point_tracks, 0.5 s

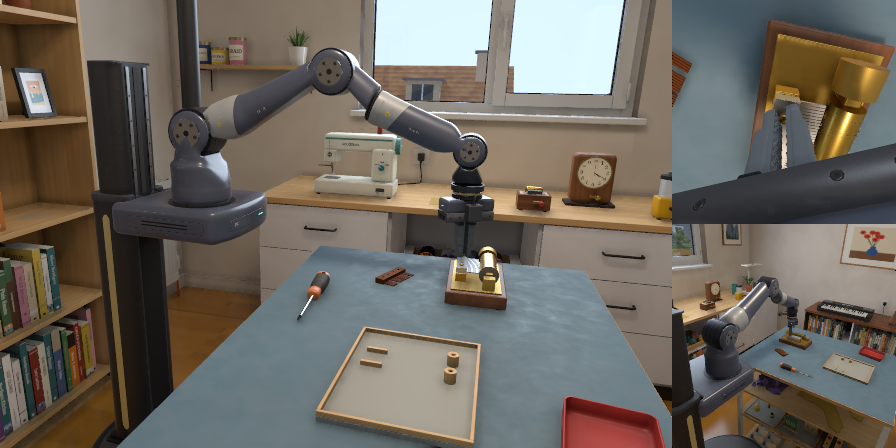R 283 60 1148, -1 97 25, 97 -5 23, 8. Base. Camera 422, 2 -97 -26
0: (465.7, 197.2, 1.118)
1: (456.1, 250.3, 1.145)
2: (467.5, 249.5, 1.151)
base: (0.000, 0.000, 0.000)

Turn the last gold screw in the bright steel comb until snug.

0: (465.6, 197.2, 1.118)
1: (458.2, 248.8, 1.156)
2: (465.6, 251.0, 1.141)
